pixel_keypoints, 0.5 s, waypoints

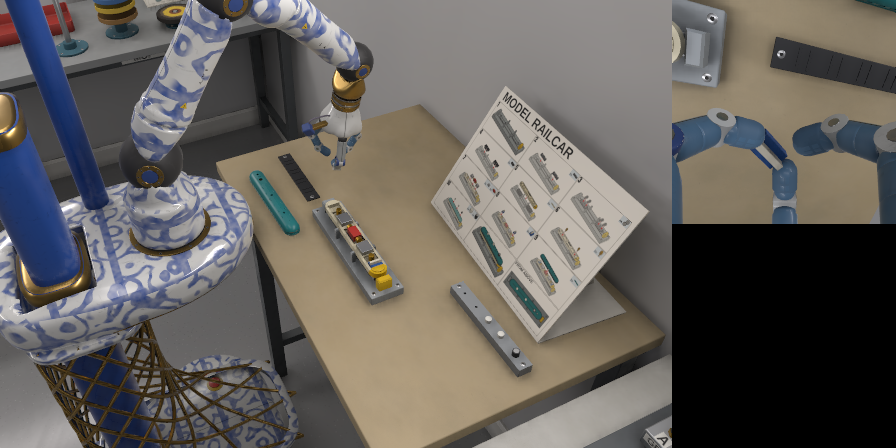R -7 -146 1433, -17 67 73, -14 -75 65, 23, tips 0 -23 133, 13 8 131, -17 11 134. Base. Camera 950, -3 -74 -67

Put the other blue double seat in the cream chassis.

R500382452493446466500433457t500503498i500500500m503495498 B500500500
